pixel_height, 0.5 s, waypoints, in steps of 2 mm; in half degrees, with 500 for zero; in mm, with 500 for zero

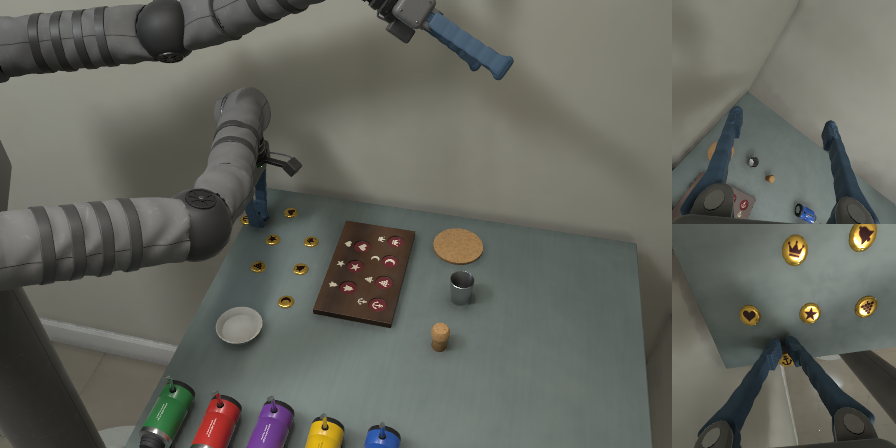R -186 911 1006, 0 100 0, -25 0 -97, 8. L 205 505 881, 81 54 -21, 5 -43 -90, 124. Camera 1724, -2 68 73, 100 3 0

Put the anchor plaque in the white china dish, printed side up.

R252210413502500511532 L487062610
